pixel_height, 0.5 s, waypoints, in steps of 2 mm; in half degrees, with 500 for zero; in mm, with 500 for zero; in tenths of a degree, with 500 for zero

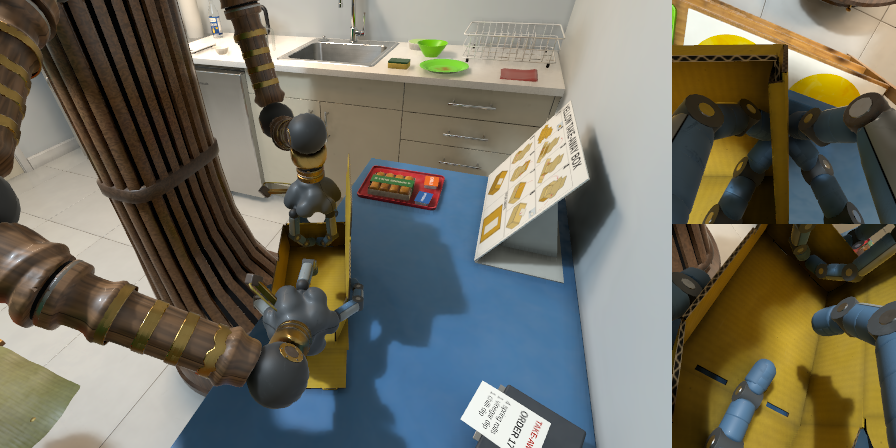R -70 580 505, 8 45 89, 100 1 -10, 151, tips 0 -88 180, 45 0 179, 27 83 172, -23 -2 178. L -70 596 699, 0 100 0, -69 0 72, 11, tips 0 15 172, 16 -2 170, 2 -16 170, -13 3 171. Base. Camera 1408, -2 62 78, 100 3 0

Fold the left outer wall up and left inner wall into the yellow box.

R311292414501499499484t500504499i501500500m500496500r488505504 L315237405500498500489t500493495i496509498m493502498r511495492 B500500500
